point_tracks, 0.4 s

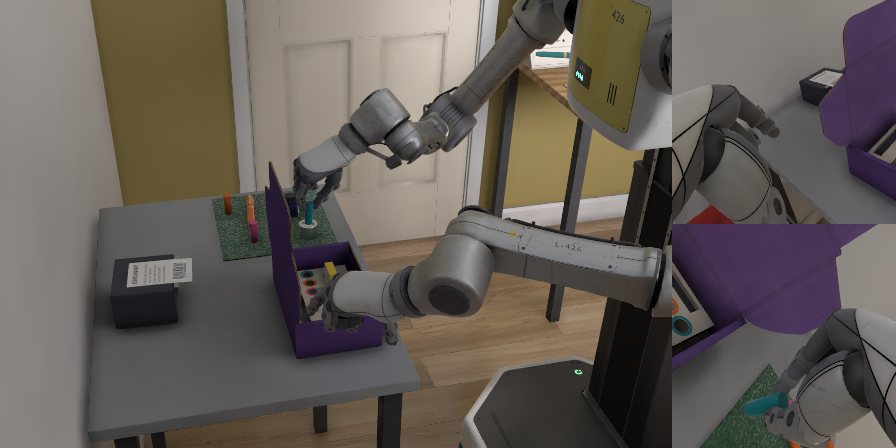R -53 -39 1576, -25 68 69, -87 14 -46, 4, tips 16 35 134, 17 62 136, 7 49 68, -11 46 61. L 22 139 1151, -11 57 82, 96 27 -6, 74, tips 9 10 133, 16 -112 134, 7 -47 80, -11 -43 72. Base. Camera 898, 0 -86 -52
0: (322.6, 157.9, 1.493)
1: (313.3, 202.1, 1.581)
2: (302.2, 203.8, 1.570)
3: (0.016, 0.035, 0.134)
4: (0.017, 0.062, 0.136)
5: (0.007, 0.049, 0.068)
6: (-0.011, 0.046, 0.061)
10: (362.5, 277.3, 1.054)
11: (382.2, 329.6, 1.149)
12: (319.3, 311.3, 1.154)
13: (0.009, 0.010, 0.133)
14: (0.016, -0.112, 0.134)
15: (0.007, -0.047, 0.080)
16: (-0.011, -0.043, 0.072)
base: (0.000, 0.000, 0.000)

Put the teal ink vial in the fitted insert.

0: (320.2, 181.8, 1.412)
1: (310.4, 226.8, 1.501)
2: (301.1, 229.1, 1.491)
3: (0.018, 0.048, 0.130)
4: (0.019, 0.049, 0.131)
6: (-0.011, 0.045, 0.061)
10: (362.5, 277.4, 1.053)
11: (382.1, 329.7, 1.149)
12: (319.4, 311.4, 1.154)
14: (0.016, -0.113, 0.135)
16: (-0.010, -0.042, 0.072)
